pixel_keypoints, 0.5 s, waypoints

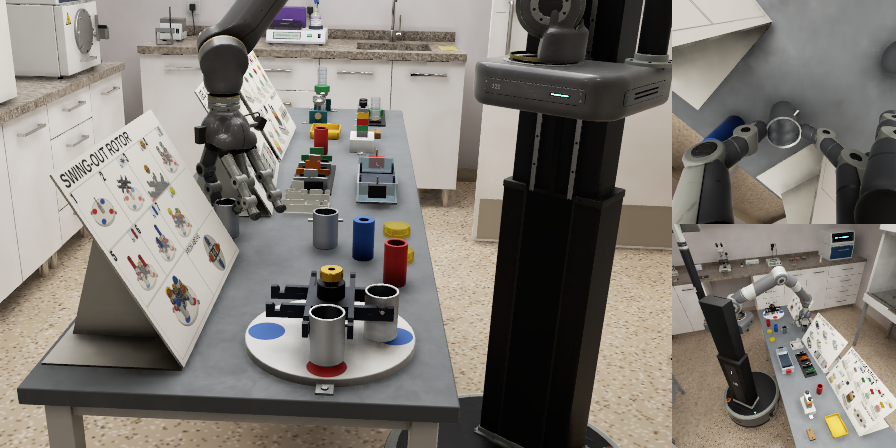R -212 -48 1437, -2 94 34, 72 25 -65, 40, tips 0 -33 175, 30 120 161, 0 30 178, -30 119 162. Base. Camera 519, 2 -94 -34

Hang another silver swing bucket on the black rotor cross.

R389340482384429479398436485t500532488i500489508m500454477r500485510 B500500500
